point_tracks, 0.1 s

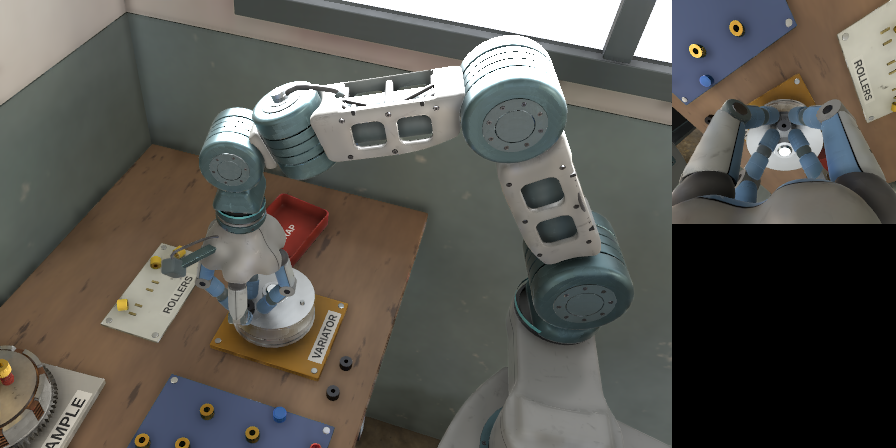R -122 107 856, -5 72 69, 8 -69 72, 24, tips 0 -21 157, 21 0 157, 0 21 157, -21 0 157. Camera 764, 5 -72 -69
0: (242.1, 239.6, 0.773)
1: (243.7, 313.2, 0.840)
2: (249.4, 288.5, 0.872)
3: (0.000, -0.021, 0.157)
4: (0.021, 0.000, 0.157)
5: (0.000, 0.021, 0.157)
6: (-0.021, 0.000, 0.157)

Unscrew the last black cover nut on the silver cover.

0: (242.3, 240.7, 0.774)
1: (237.3, 312.3, 0.843)
2: (256.3, 291.2, 0.872)
